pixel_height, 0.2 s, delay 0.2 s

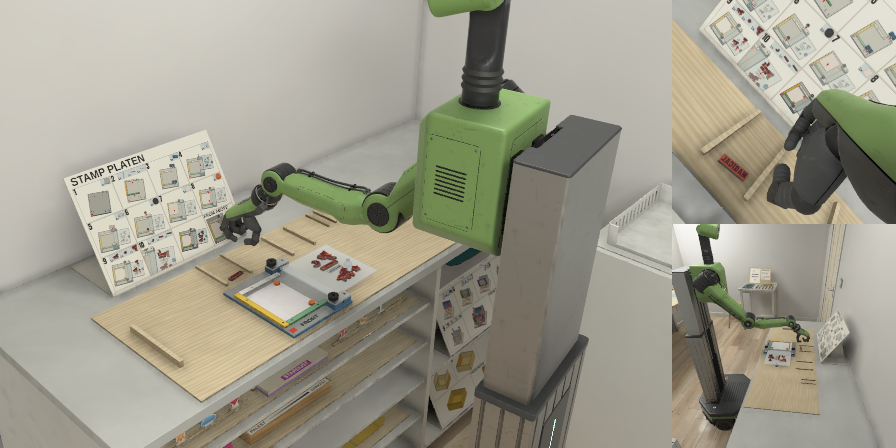R -217 984 1653, 0 100 2, -90 -1 44, 9, tips 18 30 106, 18 64 108, 7 43 74, -10 40 66. Base. Camera 1067, 1 49 87, 100 -2 0

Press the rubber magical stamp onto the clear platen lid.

R241253055t500500500i500500500m500500501r500500500 B500500500
